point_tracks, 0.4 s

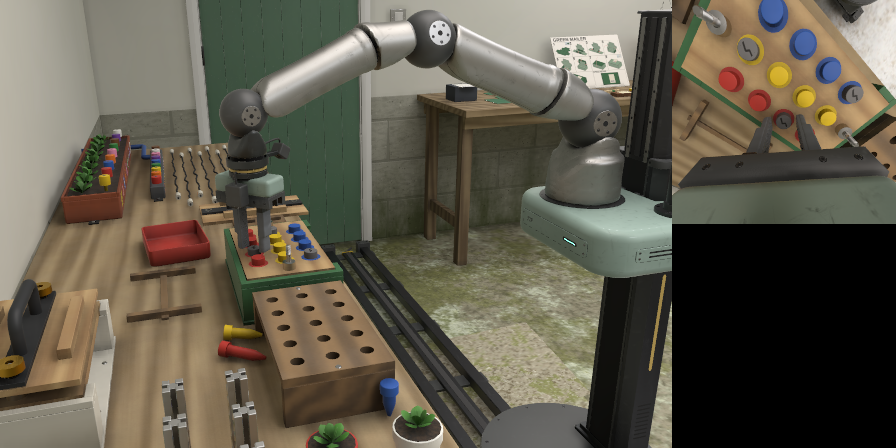R -142 32 1104, 3 94 33, 87 14 -48, 34. Camera 486, -3 -94 -33
0: (247.6, 174.2, 1.064)
1: (240.3, 239.1, 1.117)
2: (265.7, 244.0, 1.091)

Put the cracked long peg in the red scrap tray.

0: (247.9, 178.1, 1.067)
1: (244.2, 243.5, 1.116)
2: (262.1, 246.9, 1.097)
